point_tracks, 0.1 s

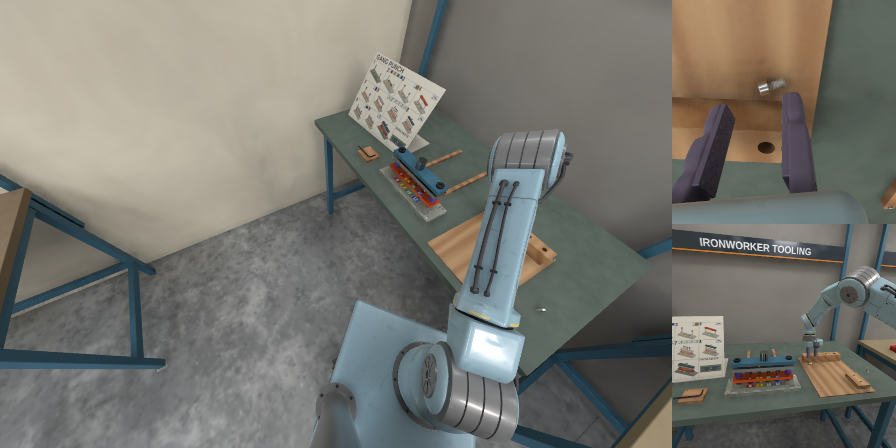R 548 -40 788, -10 61 78, -67 -62 40, 37. Camera 700, 0 -54 -84
0: (515.7, 186.2, 0.694)
1: (498.4, 216.4, 0.777)
2: (483.1, 206.7, 0.800)

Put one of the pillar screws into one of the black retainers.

0: (514.8, 186.5, 0.696)
1: (498.0, 216.6, 0.779)
2: (482.7, 206.9, 0.802)
